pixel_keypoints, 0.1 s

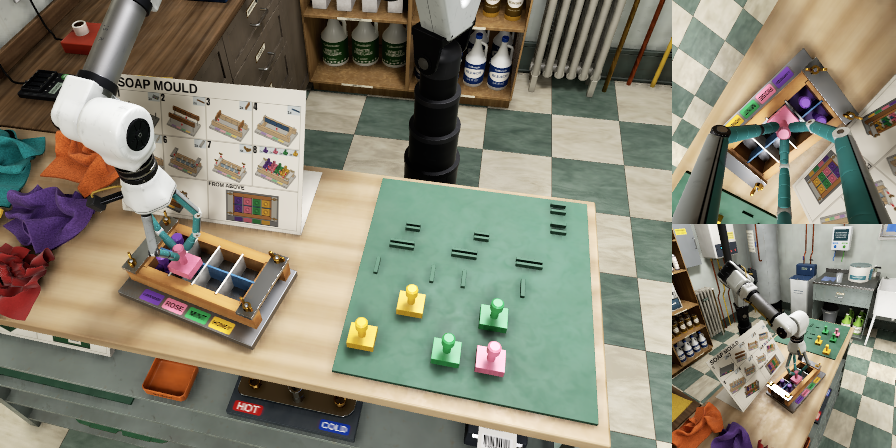R -291 46 1017, 7 62 78, 12 -78 61, 16, tips 0 -15 198, 12 8 199, -13 8 199. Base. Camera 914, -6 -64 -76

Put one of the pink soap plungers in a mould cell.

R322476505341545509345532500t500514496i482491493m520488492 B500500500
